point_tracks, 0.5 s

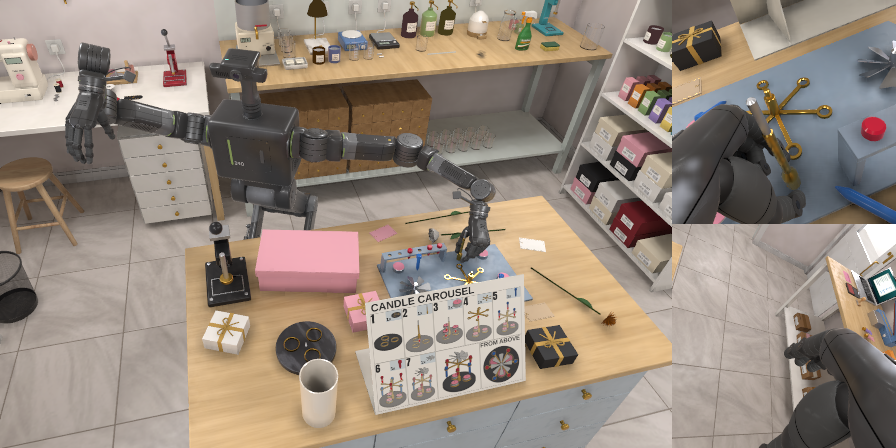R -624 -204 1298, -2 74 67, -21 65 -73, 96, tips 15 -12 123, 21 106 124, 4 106 125, -13 107 122, -28 104 102. L 414 102 1628, -39 74 55, -22 -65 72, 17, tips 15 -24 124, 15 -69 126, 6 -43 74, -10 -40 66, -22 -39 59. Base. Camera 1186, 2 -74 -67
0: (84.3, 104.9, 1.218)
1: (110.6, 134.6, 1.340)
2: (86.1, 158.1, 1.256)
3: (0.015, -0.012, 0.123)
4: (0.021, 0.106, 0.124)
5: (0.004, 0.106, 0.125)
6: (-0.013, 0.107, 0.122)
7: (-0.028, 0.104, 0.102)
10: (479.7, 227.0, 1.562)
11: (457.5, 249.8, 1.642)
12: (462.0, 257.6, 1.615)
13: (0.015, -0.024, 0.124)
14: (0.015, -0.069, 0.126)
15: (0.006, -0.043, 0.074)
16: (-0.010, -0.040, 0.066)
17: (-0.022, -0.039, 0.059)
base: (0.000, 0.000, 0.000)

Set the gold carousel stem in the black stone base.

0: (84.3, 104.8, 1.218)
1: (110.6, 134.5, 1.341)
2: (86.0, 158.0, 1.256)
10: (479.6, 227.1, 1.563)
11: (457.8, 250.7, 1.639)
12: (461.5, 257.0, 1.617)
13: (0.015, -0.028, 0.125)
14: (0.015, -0.063, 0.126)
17: (-0.021, -0.039, 0.059)
